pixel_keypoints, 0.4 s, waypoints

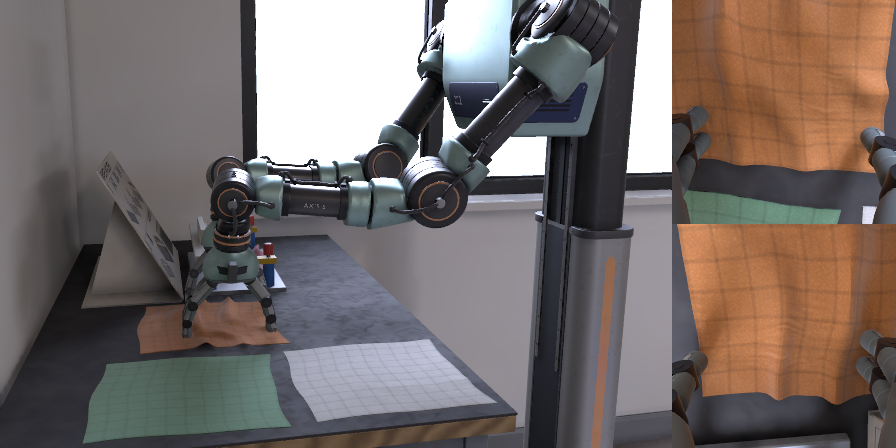R -211 141 1350, 0 100 -1, -98 0 -22, 122, tips 0 -72 145, 12 68 147, -12 68 146. L -181 171 1191, -9 92 37, 98 1 22, 123, tips 0 72 145, 12 -68 147, -12 -68 146. Base. Camera 426, 1 -98 -19

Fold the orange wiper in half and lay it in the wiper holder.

R389511499417604497359605502t500516500i500482500m500481500 L394549501424645497359647502t500485501i500519500m500519500 B500500500
